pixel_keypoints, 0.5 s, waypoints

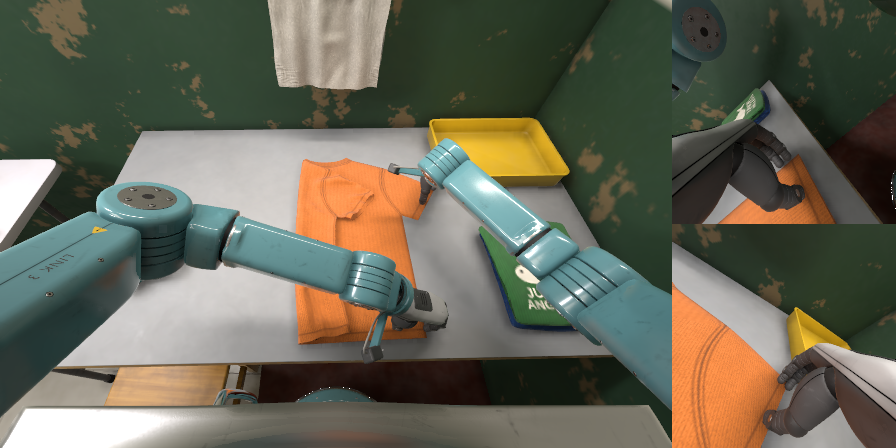R 227 -79 739, 0 56 83, 47 -73 49, 41, tips 15 19 124, 21 75 125, 4 75 125. L 147 191 558, -1 56 83, -100 6 -5, 37, tips 15 -21 124, 21 -73 125, 4 -73 125. Base. Head 0 56. Camera 593, 0 -56 -83

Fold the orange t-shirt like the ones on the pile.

R602402509585465510592443505t500500500i500500500m500499500 L592620511562652509589648508t500498500i500500500m500500500 B500500500
